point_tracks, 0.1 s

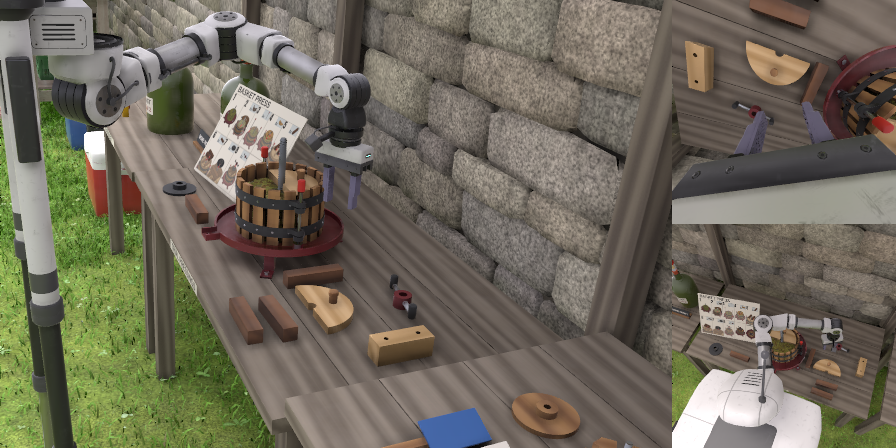R 9 -52 1522, -8 92 39, -82 -28 50, 50. Base. Camera 794, 7 -92 -40
0: (344.1, 141.7, 1.475)
1: (353.3, 202.4, 1.504)
2: (325.5, 193.4, 1.539)
base: (0.000, 0.000, 0.000)

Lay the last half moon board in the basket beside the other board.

0: (344.1, 141.7, 1.476)
1: (353.3, 202.4, 1.505)
2: (325.5, 193.4, 1.540)
base: (-0.006, -0.017, 0.002)
